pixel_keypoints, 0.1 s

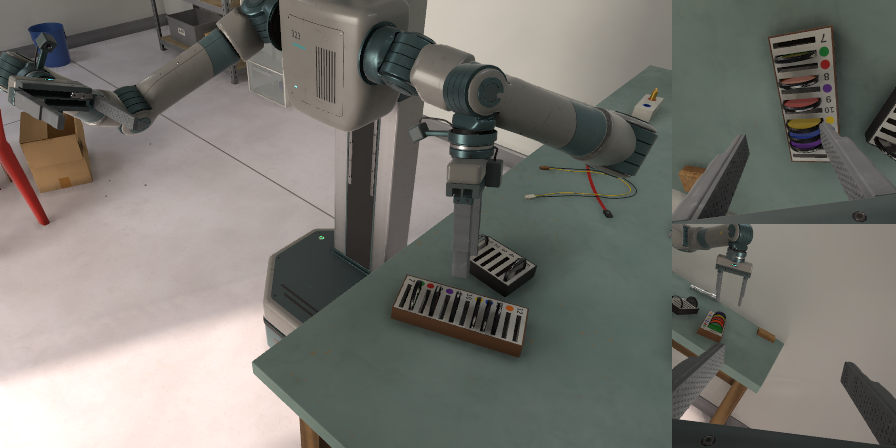R -412 -177 887, 80 43 -43, -53 15 -84, 128. L 206 54 815, 4 94 34, 39 -32 86, 78. Camera 691, 1 -79 -62

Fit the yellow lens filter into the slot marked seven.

R223311500298347500220344500 L645476491640546515629597527
